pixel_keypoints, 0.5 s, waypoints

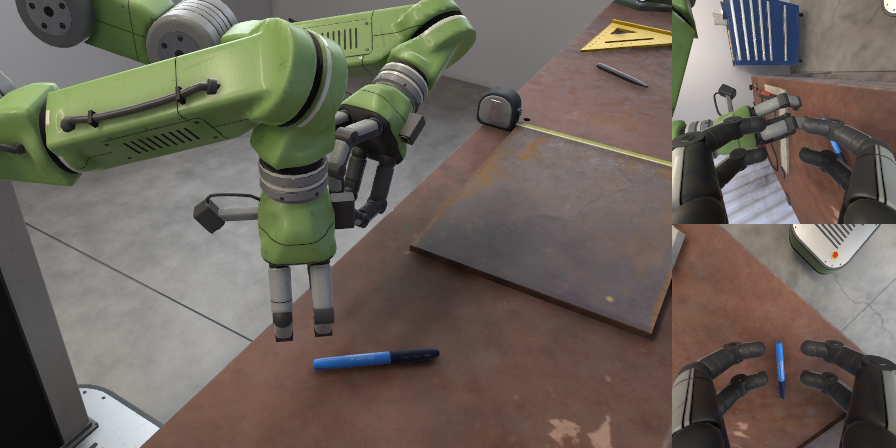R -35 87 694, 1 81 59, -10 -58 81, 34, tips 18 -25 131, 18 25 131, -18 25 131, -18 -25 131. L -12 -20 719, -51 79 -34, 30 53 80, 34, tips 18 25 130, 18 -25 130, -18 -25 131, -18 25 130. Camera 555, 0 -81 -59

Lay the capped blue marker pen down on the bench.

R455472494461649492458591498t500500500i500501499m500501500r500500500 L544344500497492503480447498t500500500i500500500m500501500r500499500
